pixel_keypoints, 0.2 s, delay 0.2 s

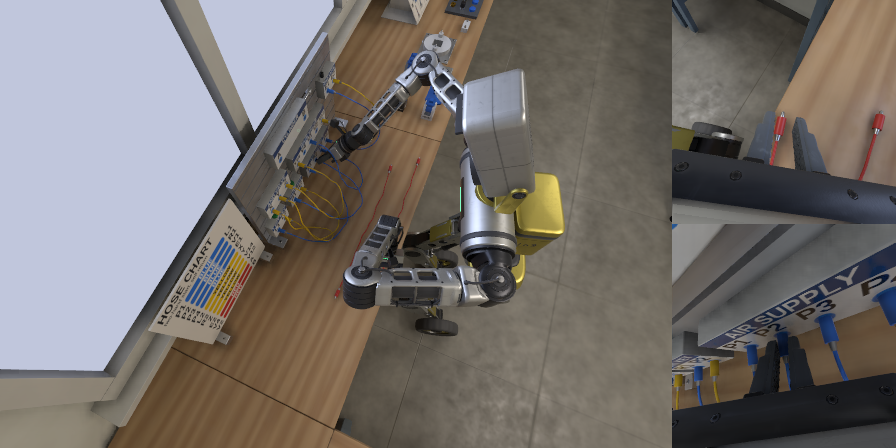R -57 -246 1295, -71 30 64, 38 -60 71, 12. L 153 193 1116, -3 90 44, -99 -9 11, 22. Base. Camera 1155, -6 -41 -91

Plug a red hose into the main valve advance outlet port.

R506379497482404502485400496 L549539500 B500500500
